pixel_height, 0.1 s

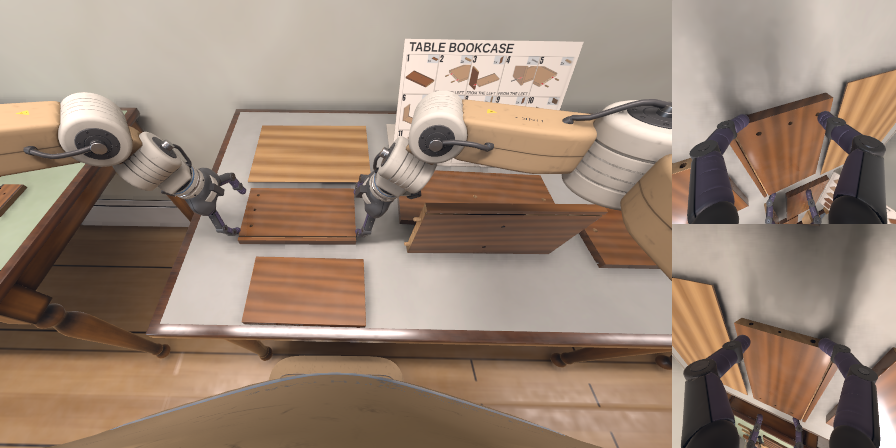R 54 496 377, -23 91 33, 1 34 -94, 81, tips 0 -48 146, 0 50 147. L -229 495 381, 24 92 32, 4 -34 94, 81, tips 0 48 146, 0 -50 147. Base. Head 1 55. Camera 537, 0 83 56, 100 0 0

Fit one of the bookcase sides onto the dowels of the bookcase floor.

R354203062500503504498t500499500i500498500 L239201062500498497501t500500500i500499500 B500500500
